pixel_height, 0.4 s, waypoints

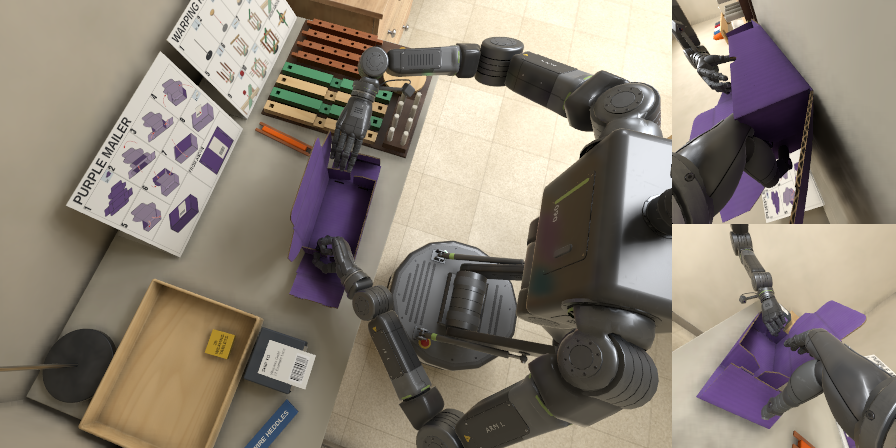R 43 885 486, -18 91 -39, -25 -42 -87, 96, tips 15 -12 123, 21 104 125, 3 106 125, -12 106 122, -28 103 103. L -59 954 244, -89 40 23, -24 1 -97, 0, tips 17 -38 105, 19 -51 108, 7 -45 63, -10 -43 56, -22 -42 51. Base. Camera 999, 0 95 31, 100 0 0

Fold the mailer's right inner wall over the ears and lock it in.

R350163061495499499500t500500501i500502500m500500500r500500500l500502499 L312251035500500503500t504480487i505519485m500500500r500500500l500500500 B500500500
